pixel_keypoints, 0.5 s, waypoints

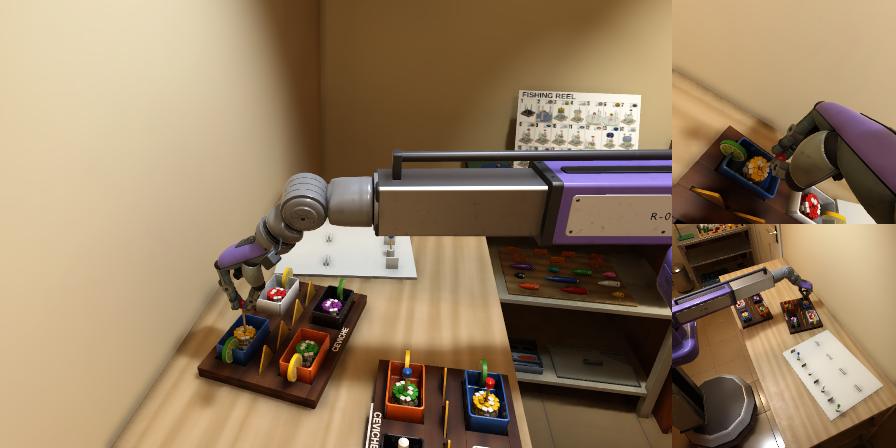R -160 131 810, -3 88 47, -94 -18 28, 4, tips 15 37 122, 24 54 121, 6 58 124, -8 29 64, -17 31 57. Base. Camera 599, 1 -89 -46

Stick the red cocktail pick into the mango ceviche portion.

R402528501410620504401616502t499508497i500499500m500492497r500500498l500500501 B500500500
